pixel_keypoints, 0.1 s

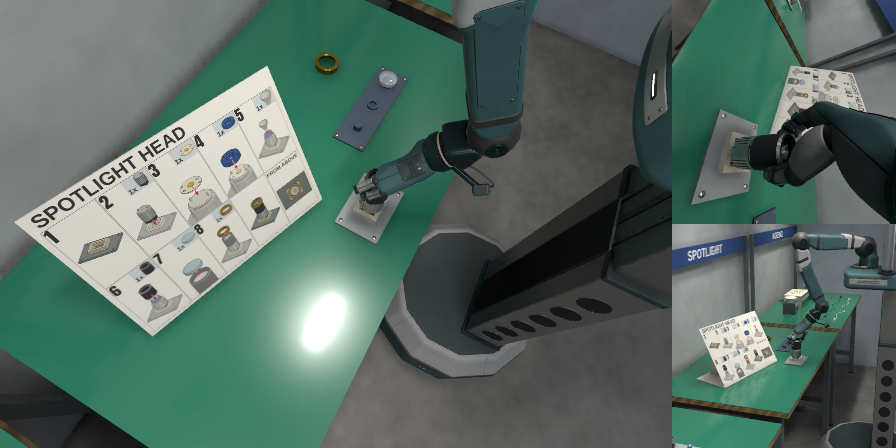R 81 -76 745, -27 2 96, -88 39 -26, 48, tips 13 14 124, 24 77 126, 6 77 125. Camera 757, 8 -39 -92

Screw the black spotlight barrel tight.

R556399500554437493527439507t502511499i499495499m500496499
